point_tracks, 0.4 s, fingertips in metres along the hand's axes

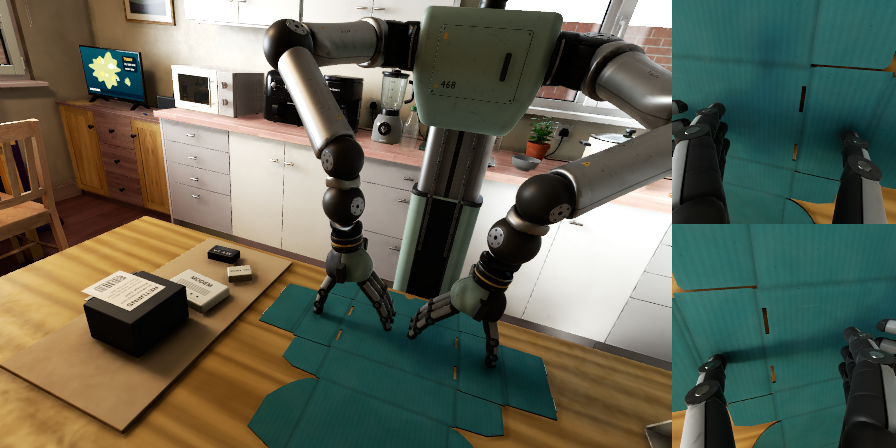R 35 179 708, 9 93 36, 94 4 -33, 126, tips 0 -77 144, 23 74 147, 0 74 147, -23 74 147. L 219 223 660, -27 85 46, 90 39 -19, 126, tips 0 77 144, 23 -73 147, 0 -73 147, -23 -73 147. Base. Camera 1313, 9 -90 -43
0: (347.6, 258.2, 0.666)
1: (318.9, 306.7, 0.733)
2: (387.8, 315.3, 0.684)
3 thumb: (0.000, -0.077, 0.144)
4 index: (0.023, 0.074, 0.147)
5 middle: (0.000, 0.074, 0.147)
6 ring: (-0.023, 0.074, 0.147)
10: (479.8, 293.0, 0.604)
11: (488.7, 358.4, 0.646)
12: (414.3, 323.6, 0.673)
13 thumb: (0.000, 0.077, 0.144)
14 index: (0.023, -0.073, 0.147)
15 middle: (0.000, -0.073, 0.147)
16 ring: (-0.023, -0.073, 0.147)
base: (0.000, 0.000, 0.000)

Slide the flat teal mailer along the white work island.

0: (360.2, 245.8, 0.726)
1: (333.8, 291.7, 0.794)
2: (397.6, 298.5, 0.742)
3 thumb: (0.000, -0.074, 0.146)
4 index: (0.023, 0.074, 0.146)
5 middle: (0.000, 0.074, 0.146)
6 ring: (-0.023, 0.074, 0.146)
10: (485.4, 278.5, 0.661)
11: (491.9, 339.3, 0.704)
12: (423.8, 306.8, 0.731)
13 thumb: (0.000, 0.075, 0.145)
14 index: (0.023, -0.074, 0.147)
15 middle: (0.000, -0.074, 0.147)
16 ring: (-0.023, -0.074, 0.147)
